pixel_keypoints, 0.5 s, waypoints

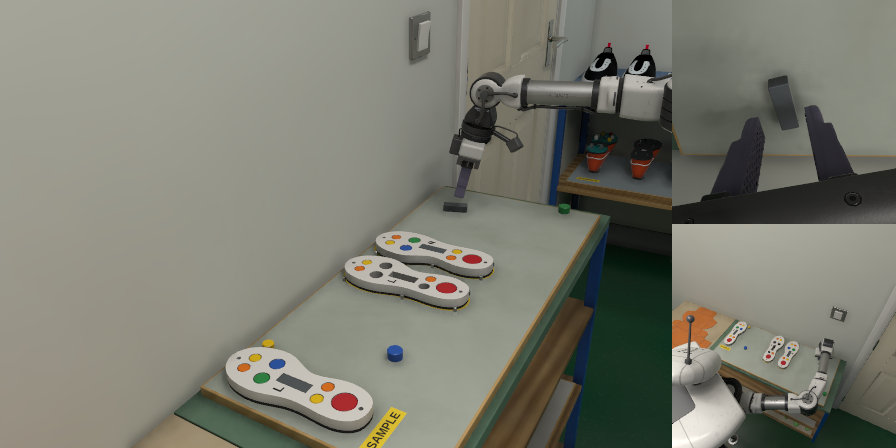R 276 -79 1376, -15 86 49, -28 44 -85, 34. Base. Camera 623, -5 -90 -44

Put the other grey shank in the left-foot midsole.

R636393511624459510621474511 B500500500
